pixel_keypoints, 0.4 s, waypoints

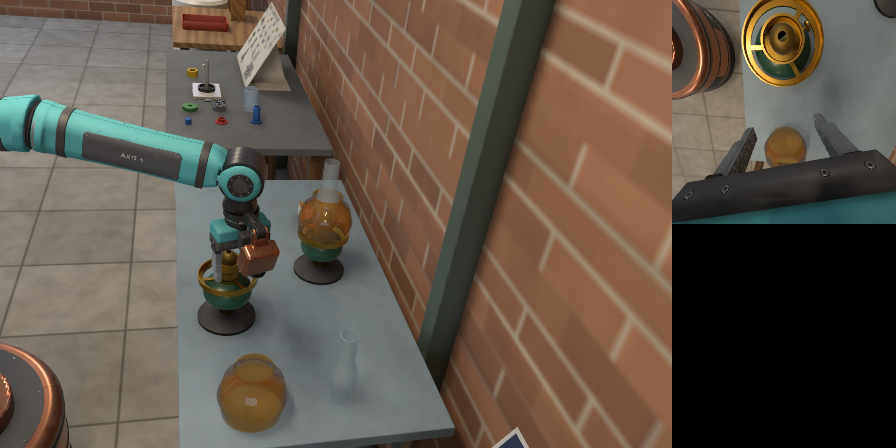R -200 95 1283, -12 84 53, 86 -18 48, 80. Camera 1001, 12 -84 -53

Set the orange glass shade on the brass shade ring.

R419583436397681421433633456
